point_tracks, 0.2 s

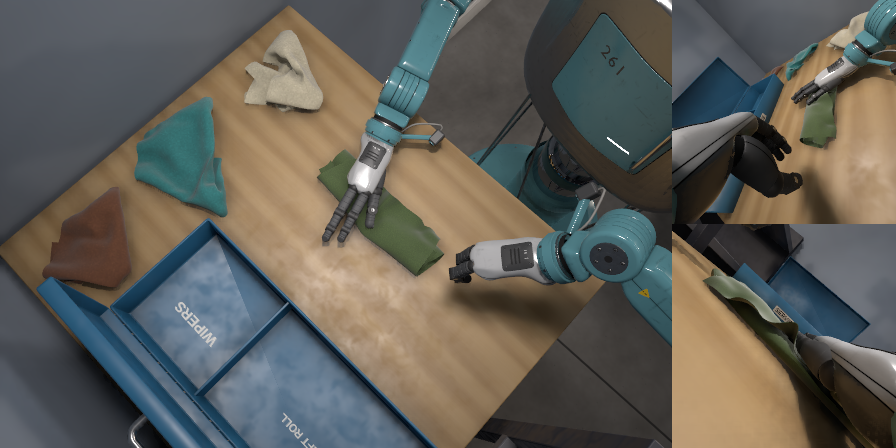R 35 -25 1014, -23 65 73, -44 60 -67, 30, tips 55 104 75, 27 143 97, 4 154 102. L 218 69 837, -1 30 95, 100 -1 1, 31, tips 15 -24 124, 21 -70 125, 4 -70 125. Base. Camera 1773, 1 -29 -96
0: (373.3, 160.7, 0.927)
1: (360.1, 201.4, 1.031)
2: (348.8, 217.4, 0.998)
3: (0.055, 0.104, 0.075)
4: (0.027, 0.143, 0.097)
5: (0.004, 0.154, 0.102)
10: (505.6, 248.9, 0.722)
11: (498.5, 269.1, 0.837)
12: (464.3, 269.5, 0.837)
13: (0.015, -0.024, 0.124)
14: (0.021, -0.070, 0.125)
15: (0.004, -0.070, 0.125)
base: (0.000, 0.000, 0.000)

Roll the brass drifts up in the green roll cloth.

0: (369.8, 164.3, 0.928)
1: (356.9, 204.2, 1.032)
2: (345.3, 220.5, 0.998)
3: (0.057, 0.103, 0.076)
5: (0.004, 0.153, 0.102)
10: (505.3, 248.8, 0.723)
11: (498.4, 269.0, 0.838)
12: (464.0, 269.4, 0.837)
